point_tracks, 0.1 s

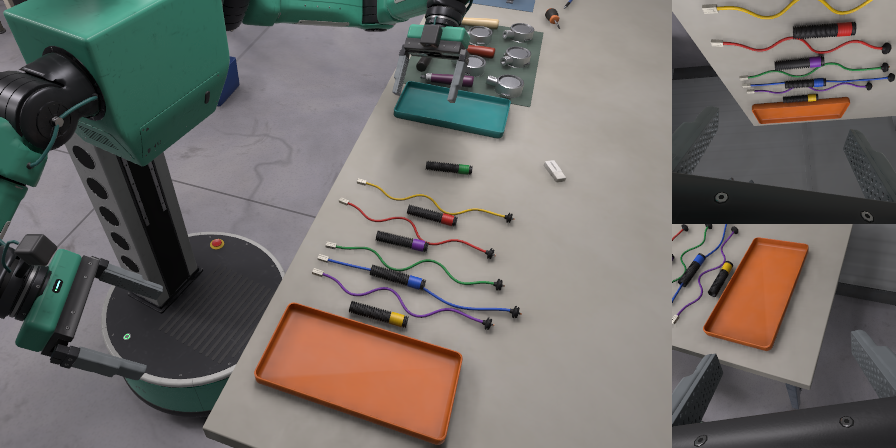R -233 125 637, 80 40 45, 8 68 -73, 106. L 170 -254 1015, -24 97 5, 85 24 -47, 103. Camera 768, 0 -69 -72
0: (36.6, 293.1, 0.582)
1: (150.8, 286.6, 0.683)
2: (130.8, 373.0, 0.591)
10: (439.2, 29.3, 1.009)
11: (453.9, 94.9, 0.986)
12: (394.5, 87.2, 1.044)

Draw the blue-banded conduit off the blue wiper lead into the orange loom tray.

0: (73.0, 272.2, 0.608)
1: (177.3, 273.4, 0.706)
2: (159.2, 350.7, 0.621)
10: (447.9, 41.0, 0.970)
11: (459.5, 110.4, 0.955)
12: (405.6, 102.0, 1.020)
